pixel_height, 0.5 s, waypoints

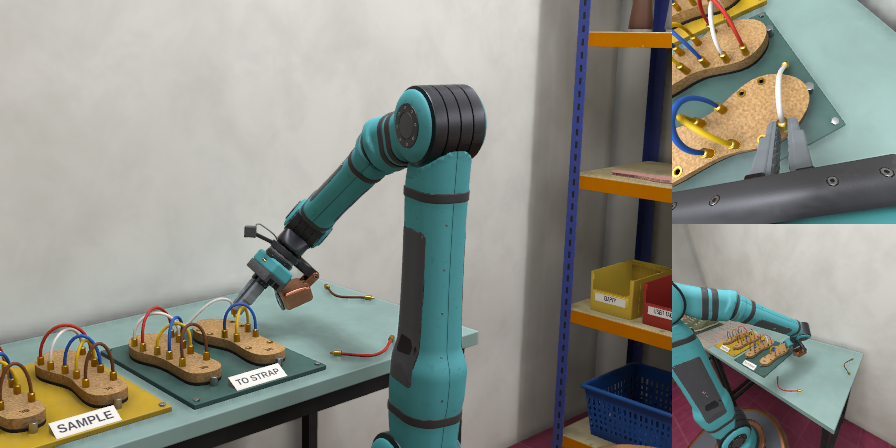R -195 560 1791, -64 73 -24, -39 -5 92, 10. Camera 627, 0 21 98, 100 -1 0

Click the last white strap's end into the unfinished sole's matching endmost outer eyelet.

R238304070500500500490
